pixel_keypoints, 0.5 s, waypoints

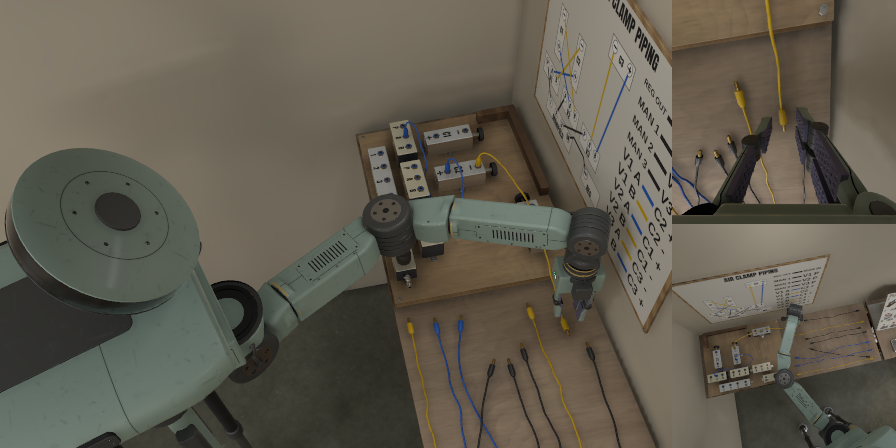R 473 171 1392, 11 63 77, 99 -7 -9, 30. Base. Camera 1326, -12 -59 -80

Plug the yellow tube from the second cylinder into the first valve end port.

R733585527715637524734633526 B500500500
